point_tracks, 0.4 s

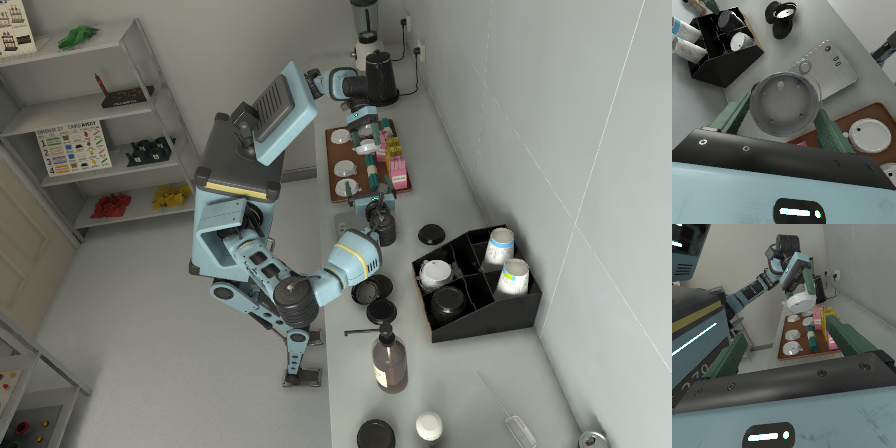R 95 -125 1369, -15 -67 72, 98 -18 5, 110. L 109 -270 1554, 21 98 0, -60 13 79, 88. Base. Camera 1165, -15 -71 -69
0: (375.0, 207.5, 1.283)
1: (345.2, 185.4, 1.366)
2: (387.3, 178.1, 1.372)
10: (359.4, 110.3, 1.554)
11: (356.8, 148.5, 1.597)
12: (377.4, 140.1, 1.511)
base: (0.000, 0.000, 0.000)

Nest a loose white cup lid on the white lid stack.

0: (379.4, 204.7, 1.333)
1: (350.5, 170.7, 1.361)
2: (389.2, 170.7, 1.406)
10: (361.0, 111.7, 1.475)
11: (365.8, 152.1, 1.502)
12: (373.0, 138.6, 1.399)
